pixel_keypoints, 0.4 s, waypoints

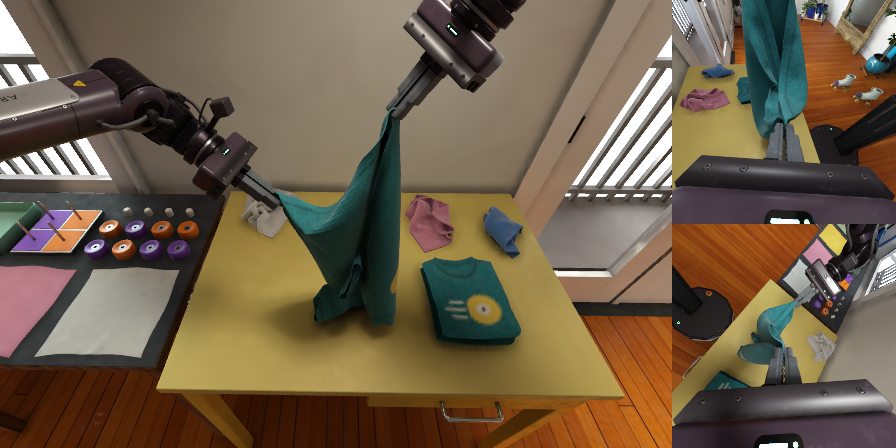R 87 -160 441, -55 58 60, -56 -79 25, 2. L -109 -42 559, 76 59 29, -27 68 -68, 3. Base. Head 0 45. Camera 1533, 0 -70 -71

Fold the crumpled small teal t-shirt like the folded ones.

R642210508577342504568322516 L361357420420441446427426454 B500500500
